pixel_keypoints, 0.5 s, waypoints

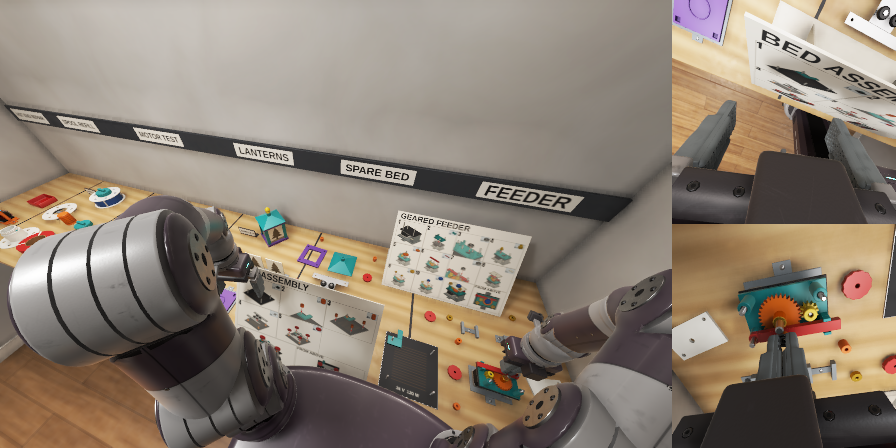R 457 380 595, 0 73 69, -95 -21 23, 6. L -245 166 573, 0 72 69, 100 6 -6, 94. Base. Camera 1586, 0 -73 -69

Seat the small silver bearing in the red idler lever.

R696690507676715504661709507 L388552500 B500500500
